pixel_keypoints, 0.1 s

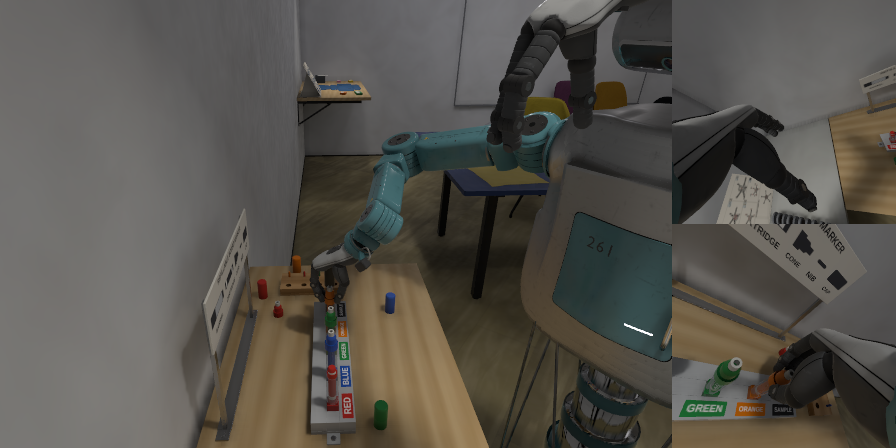R -15 160 931, 0 91 42, -90 -19 40, 17, tips 14 29 124, 23 60 125, 6 61 125. L 189 -90 380, 1 90 43, 85 -23 47, 96, tips 15 12 123, 21 -106 124, 4 -106 125. Base. Camera 1465, -1 -90 -43

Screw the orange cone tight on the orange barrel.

R492535500496610500490603500t502514496i499494498m500493497 L739129500 B500500500
